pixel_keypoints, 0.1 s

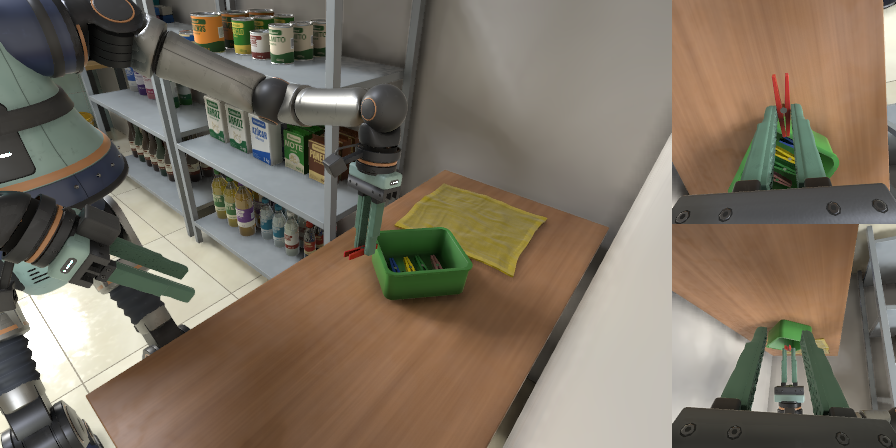R -198 72 482, 61 41 67, -46 -50 73, 36. L 50 35 656, -9 89 44, -64 -39 66, 14. Camera 523, 3 -83 -56

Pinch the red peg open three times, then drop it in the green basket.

R243531500347605500340564500 L555422536543511536556521544
